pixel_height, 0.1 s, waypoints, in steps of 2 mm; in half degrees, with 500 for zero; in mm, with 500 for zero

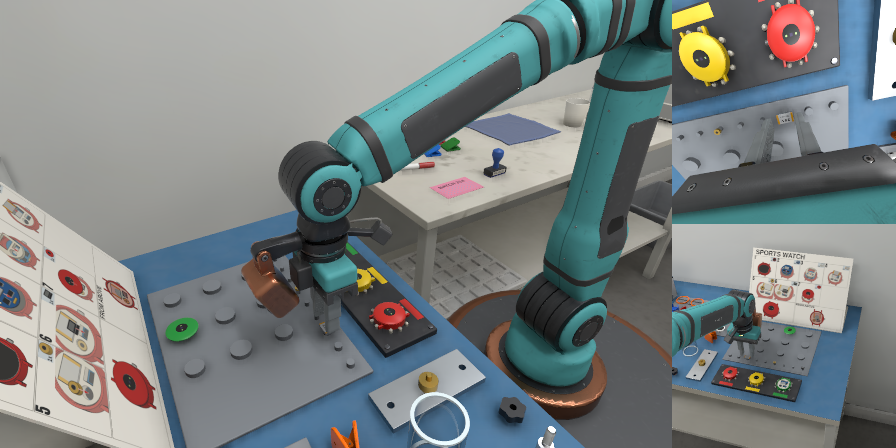R -29 461 480, 0 100 0, 48 0 -88, 30. Camera 1302, -2 53 85, 100 3 0

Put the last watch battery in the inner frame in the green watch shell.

R326321415500500500500
